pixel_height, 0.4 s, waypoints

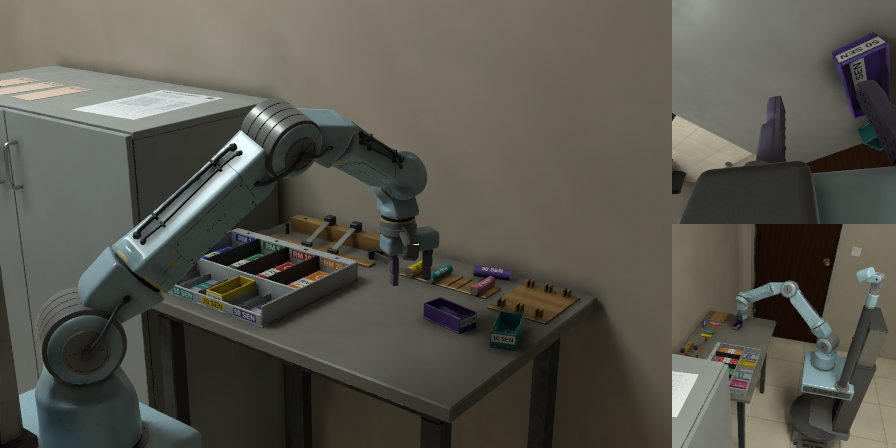R 107 633 1544, 0 100 1, 92 0 40, 56. Base. Camera 724, 0 32 95, 100 1 0

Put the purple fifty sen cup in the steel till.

R444292072500469500500 B500500500
